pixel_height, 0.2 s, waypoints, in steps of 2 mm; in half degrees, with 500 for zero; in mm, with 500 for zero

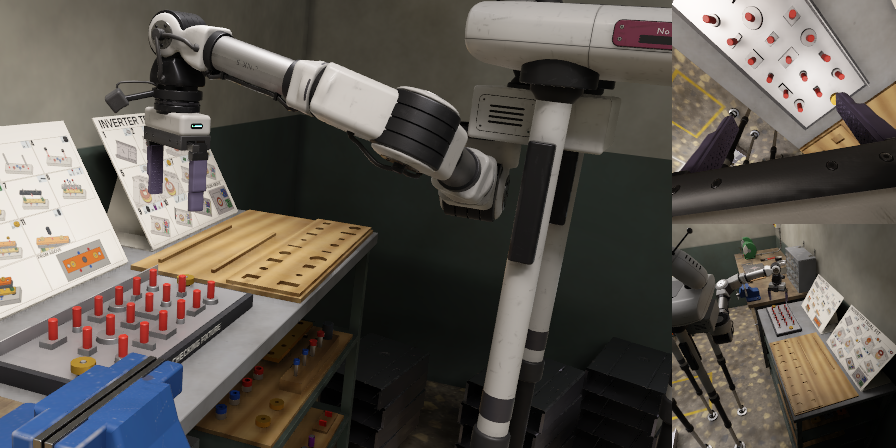R -218 216 941, 1 100 0, -67 1 75, 110. Camera 1294, 2 25 97, 100 -9 0

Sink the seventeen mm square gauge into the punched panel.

done
